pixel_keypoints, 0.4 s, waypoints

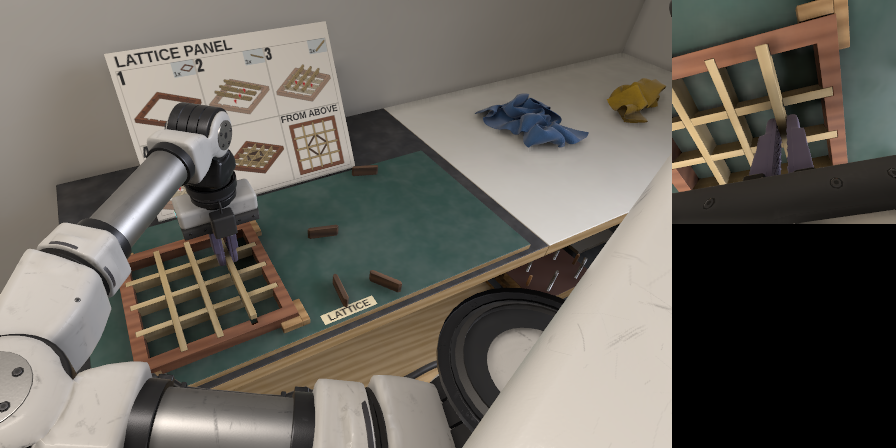R -175 49 714, -1 74 67, 89 -29 34, 8. Camera 567, 2 -74 -67

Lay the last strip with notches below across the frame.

R379462508385552509397546505
